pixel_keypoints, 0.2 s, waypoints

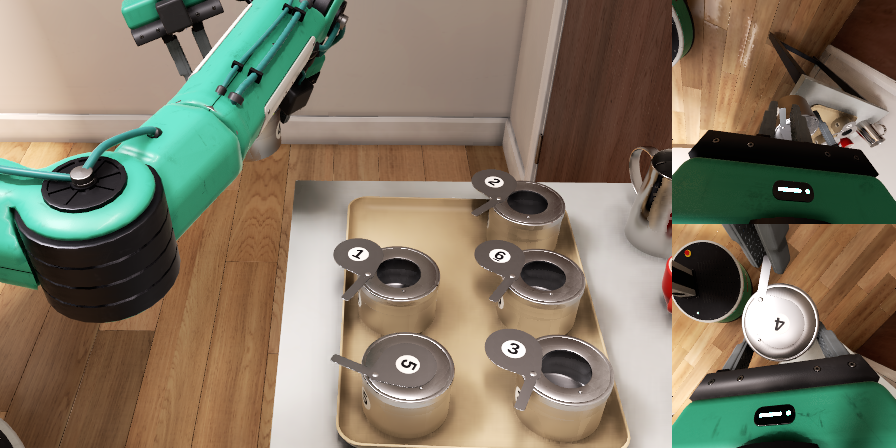R -99 -119 1006, -31 53 79, 66 -47 58, 86. L -166 -182 1031, 32 81 49, 92 -38 3, 20. Camera 663, 0 -78 -63

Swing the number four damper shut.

R444254499389378502447330497 L318128484374245486344263485
